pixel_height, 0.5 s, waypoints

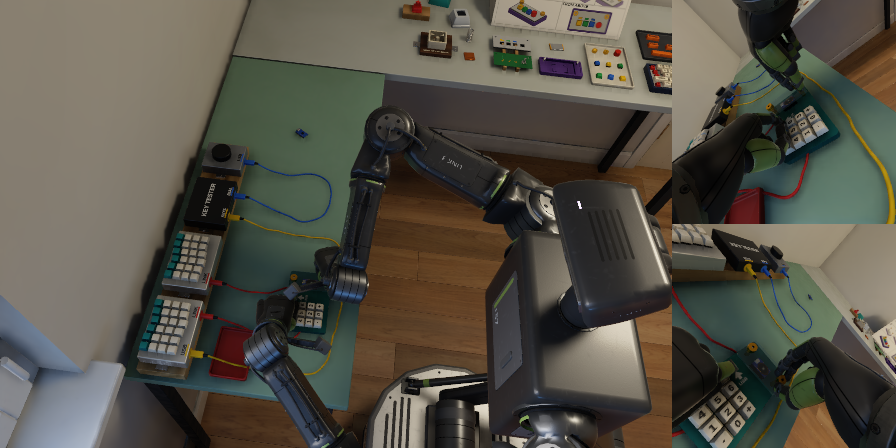R 24 1092 562, 1 100 4, -22 -4 98, 7, tips 15 36 123, 23 57 125, 6 58 124, -10 40 61, -21 40 55. L -62 1127 470, 1 99 10, -6 10 -99, 0, tips 33 -78 94, 29 -111 121, 6 -40 64, -10 -38 59, -22 -38 55. Base. Camera 1140, 4 84 55, 100 -4 0

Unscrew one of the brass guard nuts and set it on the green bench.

R326280048496365501493t502514495i498494497m500494498r500501496l500501496 L285326004495500500500t500499500i499511503r500500500l500500500
